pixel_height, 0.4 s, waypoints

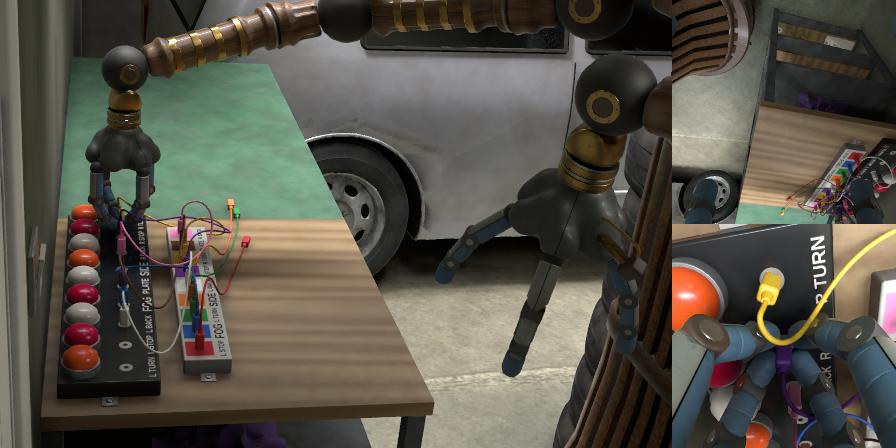R -320 824 1743, 0 100 -6, 73 -4 -68, 17, tips 0 -18 179, 18 0 179, 1 18 179, -19 -1 179. L 287 563 1050, -9 98 19, -35 15 -93, 195, tips 0 110 179, 110 0 179, 0 -110 179, -110 0 179. Base. Camera 885, 4 42 91, 100 -10 0

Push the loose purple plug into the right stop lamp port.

R122219057499501500485t500499500i500499500m488482489r520510488 L533305322499500500500 B500500500
